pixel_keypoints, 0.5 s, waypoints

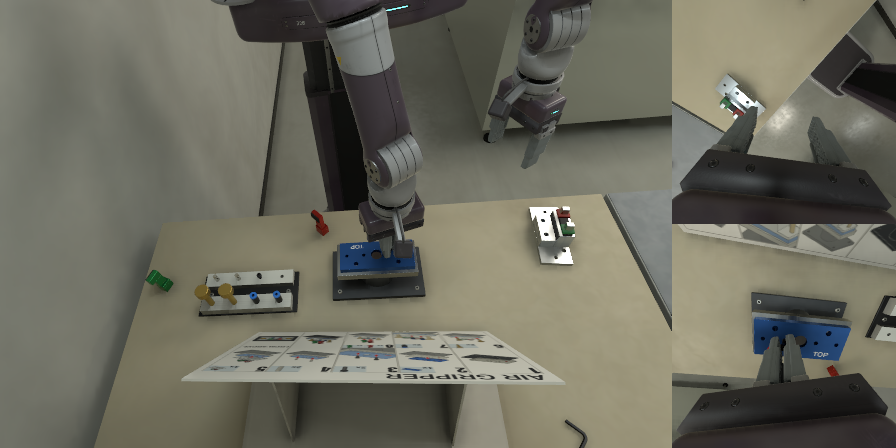R 98 41 716, 10 58 81, -95 29 -9, 8. L 319 -139 712, 10 58 80, -49 -67 55, 72. Base. Camera 719, -10 -58 -81

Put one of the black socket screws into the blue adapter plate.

R554475507558532505547537507 L694298500 B500500500
